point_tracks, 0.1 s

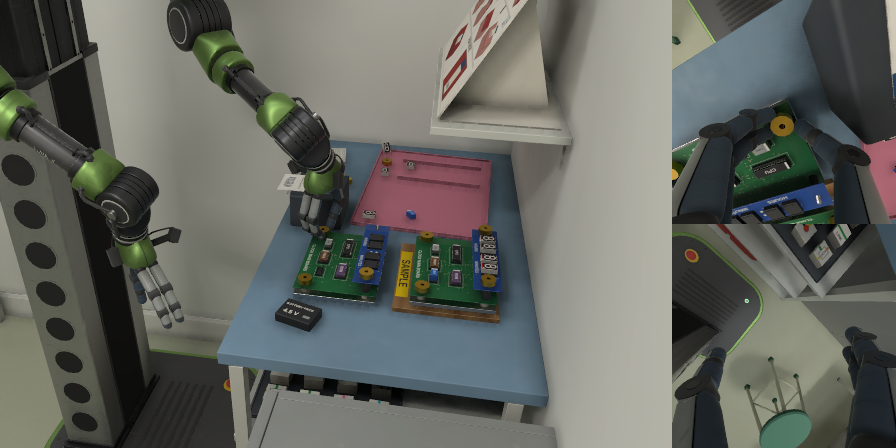R -326 149 1154, 22 91 34, 60 15 -79, 126, tips 0 -75 146, 12 74 147, -12 74 147. L -25 6 1286, -2 86 51, 65 -38 66, 21, tips 0 20 146, 12 -18 147, -12 -19 147. Base. Camera 1503, 2 -86 -51
0: (133.2, 245.7, 1.112)
1: (140.4, 295.6, 1.211)
2: (170.9, 316.1, 1.096)
3: (0.000, -0.075, 0.146)
4: (0.012, 0.074, 0.147)
5: (-0.012, 0.074, 0.147)
10: (323.1, 172.3, 1.225)
11: (329.1, 221.9, 1.300)
12: (315.7, 229.6, 1.273)
13: (0.000, 0.020, 0.146)
14: (0.012, -0.018, 0.147)
15: (-0.012, -0.019, 0.147)
base: (0.000, 0.000, 0.000)

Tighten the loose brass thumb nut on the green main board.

10: (322.3, 172.0, 1.227)
11: (326.1, 223.4, 1.295)
12: (318.0, 227.9, 1.279)
13: (0.000, 0.016, 0.146)
14: (0.012, -0.015, 0.146)
15: (-0.012, -0.015, 0.147)
